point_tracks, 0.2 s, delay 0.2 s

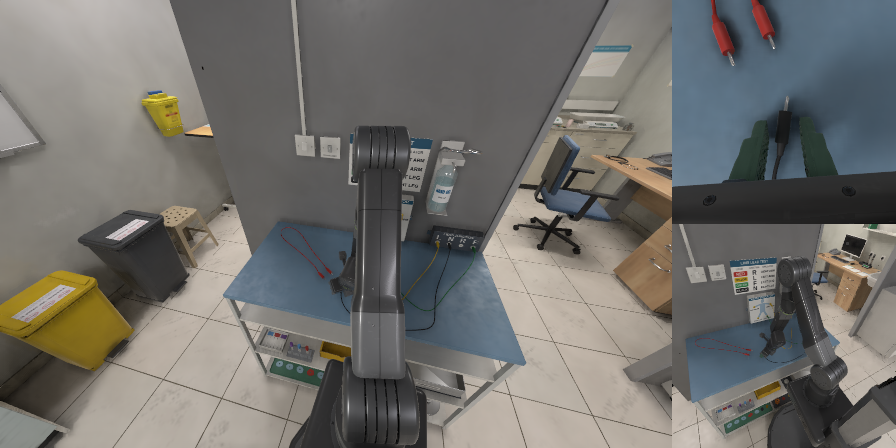R 19 248 870, -17 44 88, 93 -22 28, 27. Base. Camera 737, 0 -80 -60
0: (346.4, 280.3, 0.764)
1: (334.2, 288.6, 0.864)
2: (345.3, 285.1, 0.877)
base: (0.000, 0.000, 0.000)

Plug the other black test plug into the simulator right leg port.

0: (346.4, 280.4, 0.764)
1: (337.4, 287.7, 0.867)
2: (342.2, 286.2, 0.873)
